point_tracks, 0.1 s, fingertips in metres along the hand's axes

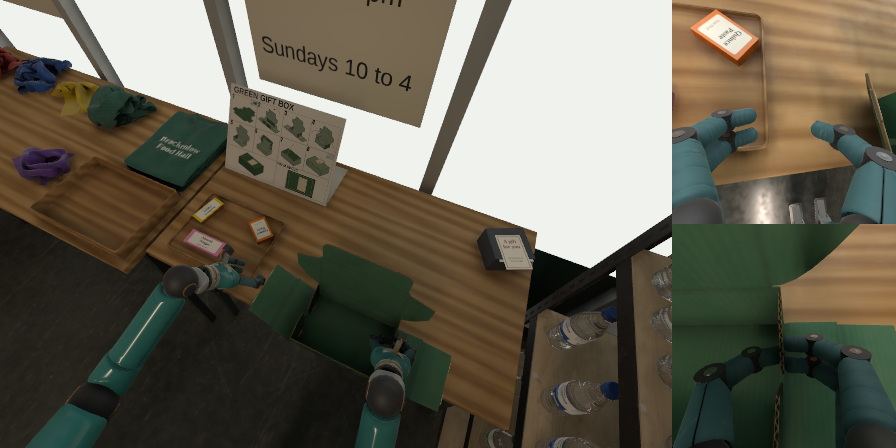R 148 303 840, 24 -9 97, 92 33 -19, 0, tips 0 -9 129, 12 6 131, -12 6 128. L -242 137 924, 42 5 91, 84 36 -41, 55, tips 0 37 135, 12 -36 135, -12 -35 135. Base. Camera 904, 2 -56 -83
0: (388.7, 363.8, 0.724)
1: (388.5, 338.6, 0.842)
2: (395.9, 341.7, 0.838)
3 thumb: (0.000, -0.009, 0.129)
4 index: (0.012, 0.006, 0.131)
5 middle: (-0.012, 0.006, 0.128)
10: (218.8, 275.2, 0.816)
11: (260.1, 276.7, 0.909)
12: (240.8, 265.5, 0.940)
13 thumb: (0.000, 0.037, 0.135)
14 index: (0.012, -0.036, 0.135)
15 middle: (-0.012, -0.035, 0.135)
base: (0.000, 0.000, 0.000)

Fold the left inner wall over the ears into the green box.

0: (388.5, 363.5, 0.729)
1: (387.9, 338.8, 0.847)
2: (395.5, 341.9, 0.844)
3 thumb: (0.000, 0.000, 0.125)
4 index: (0.012, -0.006, 0.124)
5 middle: (-0.012, -0.002, 0.121)
10: (220.7, 275.8, 0.816)
11: (262.1, 277.5, 0.908)
12: (243.0, 266.3, 0.940)
13 thumb: (0.000, 0.037, 0.134)
15 middle: (-0.012, -0.036, 0.136)
